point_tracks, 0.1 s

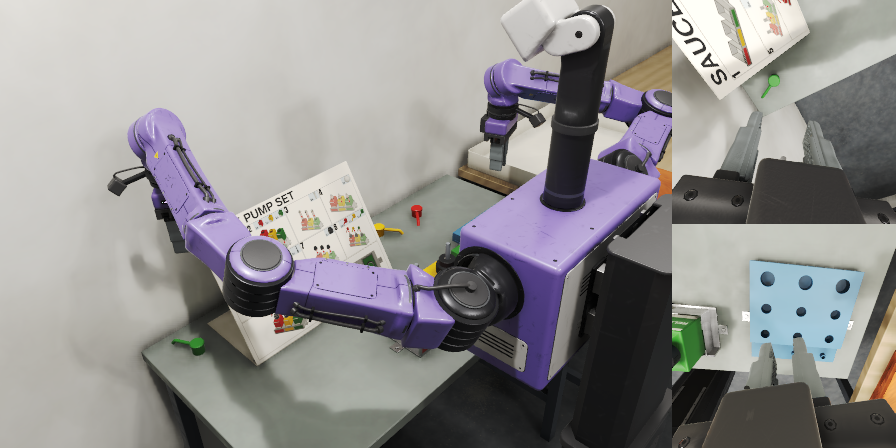R 391 -148 1478, 6 84 54, 51 -49 70, 20. L -284 26 1139, 8 83 55, 8 54 -84, 44. Base. Camera 925, -7 -84 -54
0: (501.0, 115.3, 1.413)
1: (494.2, 165.2, 1.464)
2: (499.6, 158.2, 1.492)
10: (168.0, 180.8, 1.074)
11: (180.2, 246.8, 1.113)
12: (184.7, 227.5, 1.166)
base: (0.000, 0.000, 0.000)

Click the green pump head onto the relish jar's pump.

0: (501.1, 115.3, 1.414)
1: (494.3, 165.2, 1.465)
2: (499.7, 158.2, 1.493)
10: (159.8, 179.9, 1.071)
11: (173.6, 246.1, 1.109)
12: (174.8, 227.3, 1.162)
